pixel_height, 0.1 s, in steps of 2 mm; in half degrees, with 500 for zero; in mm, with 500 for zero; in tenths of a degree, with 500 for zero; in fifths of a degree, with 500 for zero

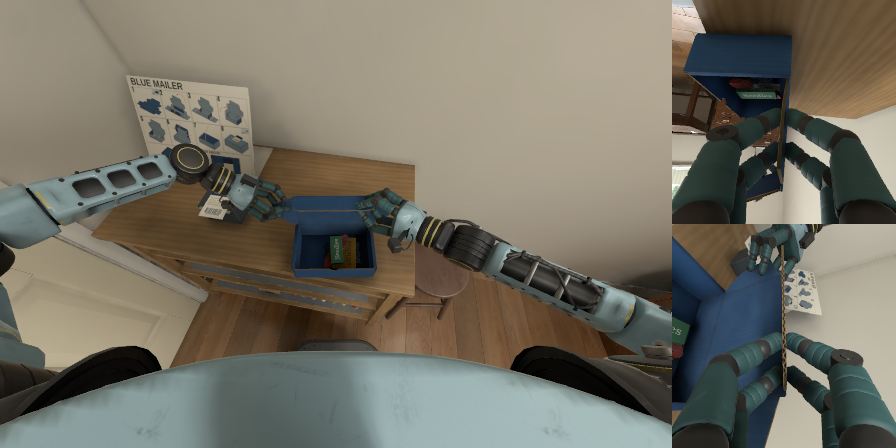R 67 412 308, -79 19 59, 1 -95 32, 0, tips 19 -6 130, 19 7 130, -19 7 130, -19 -6 130. L -141 474 342, 75 67 -2, 0 3 100, 0, tips 19 6 130, 19 -7 131, -19 -7 131, -19 6 130. Base. Head 0 58. Camera 1426, 0 85 53, 100 0 0

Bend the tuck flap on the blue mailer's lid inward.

R366201510472500499500t500498500i500502500m500502500r500498500 L281208476t500484491i500526483m500527483r500476485 B500500500
